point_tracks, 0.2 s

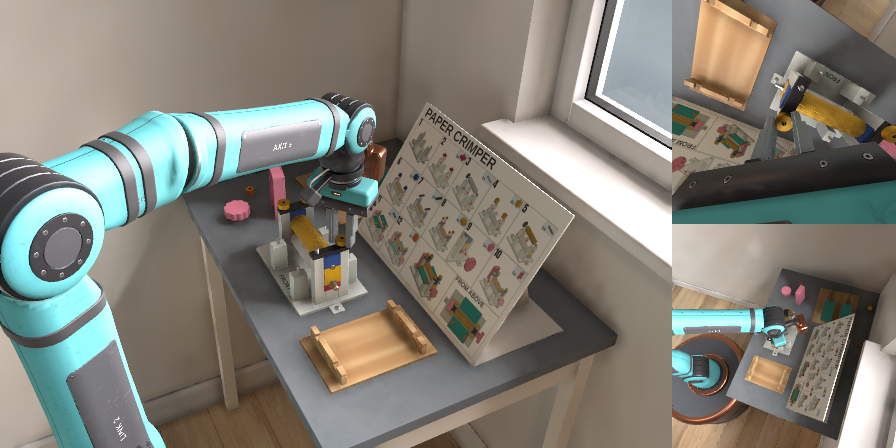R 10 23 1246, 0 80 60, -91 -25 34, 21. Camera 903, 0 -80 -60
0: (341.4, 178.4, 1.174)
1: (351.7, 239.1, 1.239)
2: (330.2, 232.9, 1.253)

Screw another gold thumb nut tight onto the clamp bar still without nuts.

0: (341.4, 179.2, 1.176)
1: (344.2, 239.9, 1.240)
2: (337.9, 233.9, 1.254)
